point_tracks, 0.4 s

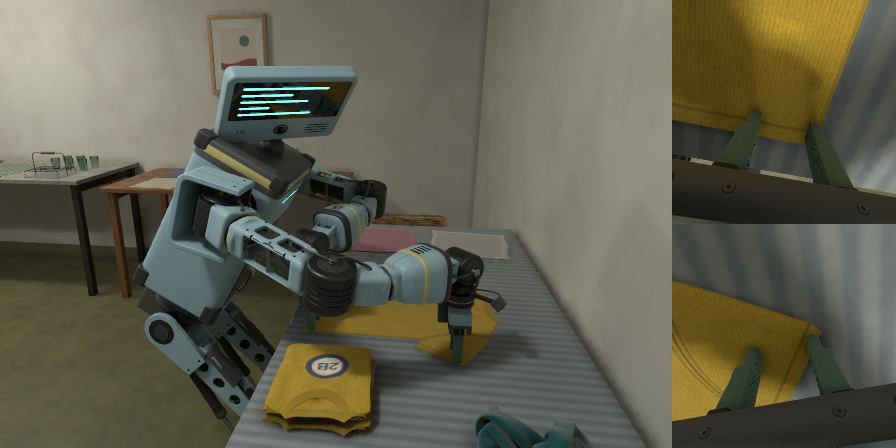R 273 289 1089, 1 96 29, -15 29 -94, 45. L -59 249 1236, 2 96 29, -16 28 -95, 45. Base. Camera 1388, -1 -96 -29
0: (458.0, 302.1, 1.054)
1: (453.7, 342.4, 1.120)
2: (456.1, 357.9, 1.059)
10: (311.0, 276.2, 1.202)
11: (309.7, 325.3, 1.205)
12: (314.8, 313.4, 1.267)
base: (0.000, 0.000, 0.000)

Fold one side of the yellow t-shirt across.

0: (457.7, 302.1, 1.059)
1: (453.6, 343.7, 1.119)
2: (455.5, 356.2, 1.069)
10: (311.5, 276.6, 1.207)
11: (310.8, 324.4, 1.216)
12: (314.9, 314.6, 1.266)
